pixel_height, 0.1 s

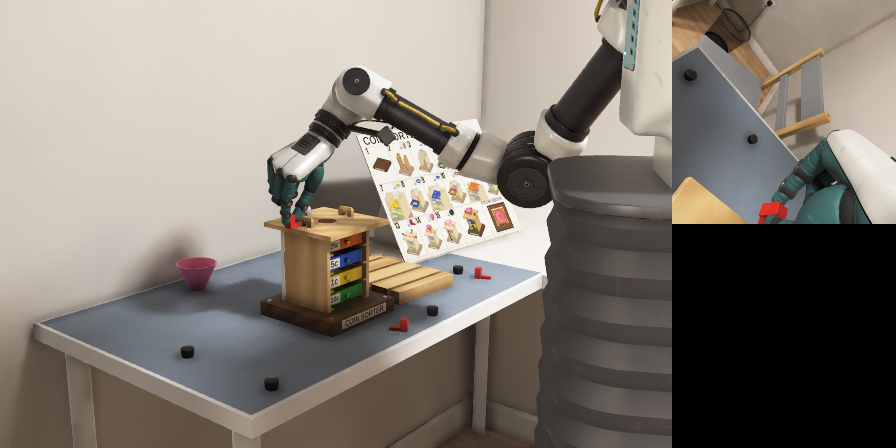R -77 319 1328, -23 95 18, -66 -2 -75, 2, tips 15 33 124, 16 56 126, 6 45 65, -10 41 57, -22 42 52. Base. Camera 516, 0 24 97, 100 1 0

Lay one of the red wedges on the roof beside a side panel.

R293216193501500501498t501507498i501492498m500499500r500500500l500500500 B500500500
